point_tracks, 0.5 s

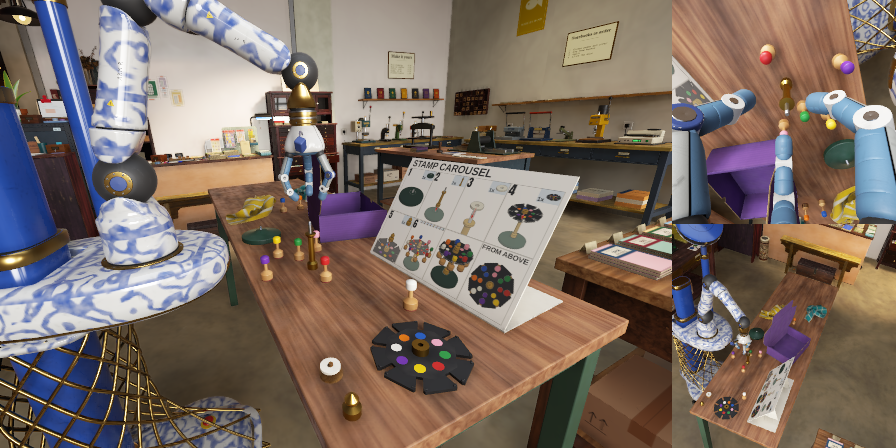R -65 -71 710, 4 95 32, -87 -13 48, 50, tips 0 -37 146, 27 15 146, -27 15 146. Base. Camera 1191, -4 -95 -32
0: (303.4, 138.2, 0.672)
1: (319.7, 193.2, 0.694)
2: (294.8, 190.9, 0.727)
3: (0.000, -0.037, 0.146)
4: (0.027, 0.015, 0.146)
5: (-0.027, 0.015, 0.146)
base: (0.000, 0.000, 0.000)

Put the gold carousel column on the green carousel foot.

0: (304.5, 154.4, 0.728)
1: (316.5, 203.5, 0.763)
2: (299.1, 203.2, 0.771)
3: (0.000, -0.023, 0.144)
4: (0.013, 0.007, 0.142)
5: (-0.013, 0.007, 0.142)
